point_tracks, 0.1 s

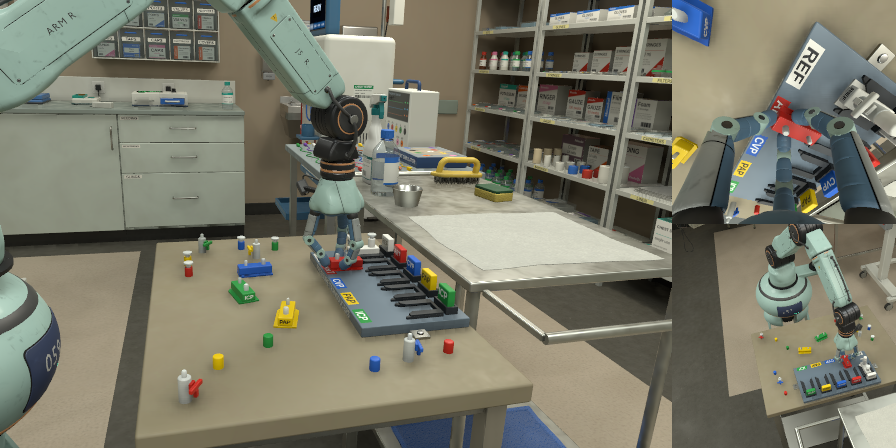R -1 62 992, -2 95 30, 97 -6 25, 22, tips 0 -18 146, 16 9 147, -17 10 146. Base. Camera 374, 4 -96 -28
0: (336.0, 192.5, 0.956)
1: (323.2, 258.4, 0.987)
2: (345.8, 256.7, 0.997)
3: (0.000, -0.018, 0.146)
4: (0.016, 0.009, 0.147)
5: (-0.017, 0.010, 0.146)
base: (0.000, 0.000, 0.000)

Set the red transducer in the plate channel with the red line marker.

0: (335.6, 193.9, 0.956)
1: (327.4, 259.3, 0.990)
2: (341.6, 258.2, 0.996)
3: (0.000, -0.014, 0.145)
4: (0.009, 0.006, 0.144)
5: (-0.009, 0.006, 0.143)
